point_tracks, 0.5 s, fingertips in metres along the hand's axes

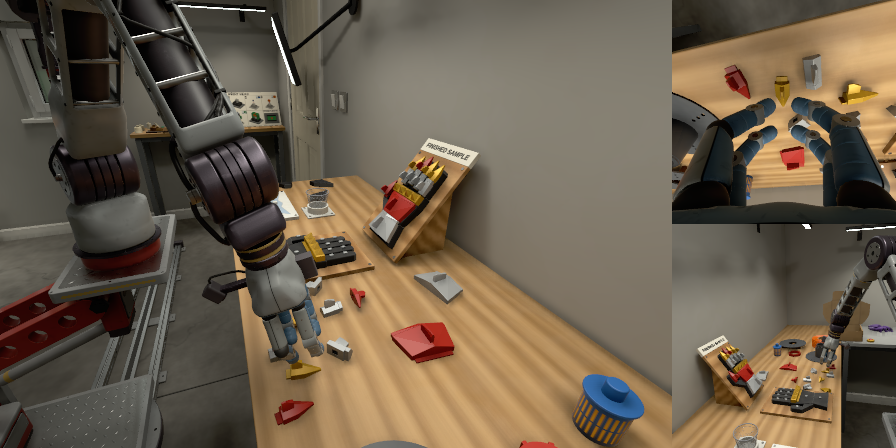R -48 168 459, 25 86 45, -17 -42 89, 17, tips 18 -16 146, 18 16 147, -18 16 147, -18 -16 147. Base. Camera 409, 0 -91 -43
0: (273.5, 274.1, 0.405)
1: (303.0, 349.6, 0.442)
2: (301.0, 330.6, 0.475)
3 thumb: (0.018, -0.016, 0.146)
4 index: (0.018, 0.016, 0.147)
5 middle: (-0.018, 0.016, 0.147)
6 ring: (-0.018, -0.016, 0.147)
base: (0.000, 0.000, 0.000)

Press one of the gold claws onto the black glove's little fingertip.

0: (277.9, 290.2, 0.413)
1: (306.6, 362.6, 0.451)
2: (304.2, 343.3, 0.484)
4 index: (0.018, 0.015, 0.147)
5 middle: (-0.018, 0.015, 0.147)
6 ring: (-0.018, -0.015, 0.147)
